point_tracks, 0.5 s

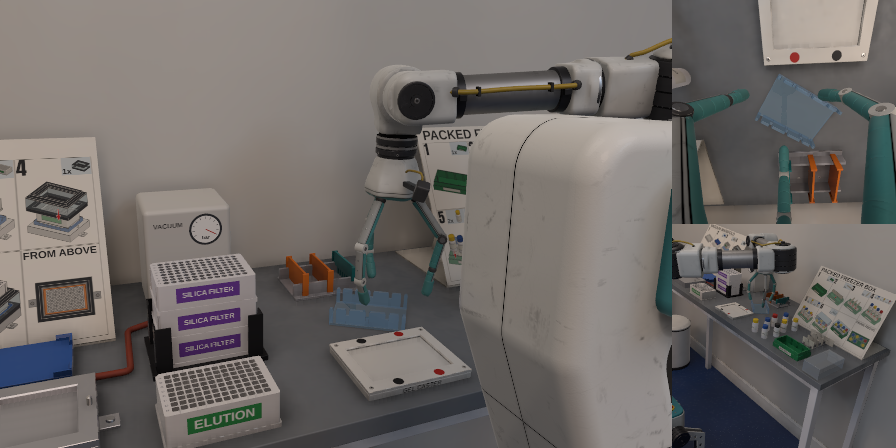R 80 95 882, -3 95 30, -99 -8 14, 103, tips 0 -59 200, 50 29 200, -50 29 200. Camera 413, 4 -95 -30
0: (391.3, 209.8, 0.846)
1: (426.5, 287.8, 0.873)
2: (347.3, 280.5, 0.890)
3: (0.000, -0.059, 0.200)
4: (0.050, 0.029, 0.200)
5: (-0.050, 0.029, 0.200)

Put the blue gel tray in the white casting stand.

0: (390.7, 211.8, 0.845)
1: (428.2, 290.0, 0.873)
2: (344.2, 282.1, 0.891)
3: (0.000, -0.061, 0.200)
4: (0.054, 0.031, 0.200)
5: (-0.054, 0.031, 0.200)
